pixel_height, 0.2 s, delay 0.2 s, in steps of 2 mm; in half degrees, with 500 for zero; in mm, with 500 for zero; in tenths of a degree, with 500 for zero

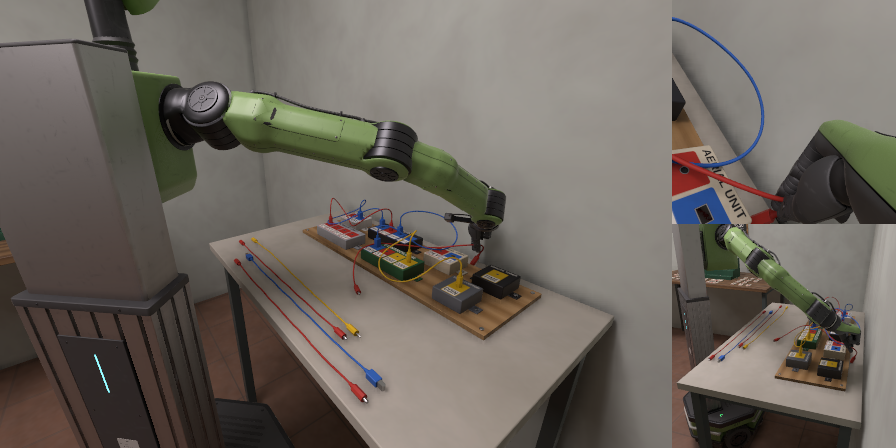R 384 387 809, 13 97 21, 38 -24 89, 0, tips 9 45 124, 17 49 125, 6 45 63, -10 43 56. Base. Camera 1258, -1 36 93, 100 2 0

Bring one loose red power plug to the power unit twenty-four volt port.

R476231459t508513496i503488495m500500499r500499500 B500500500
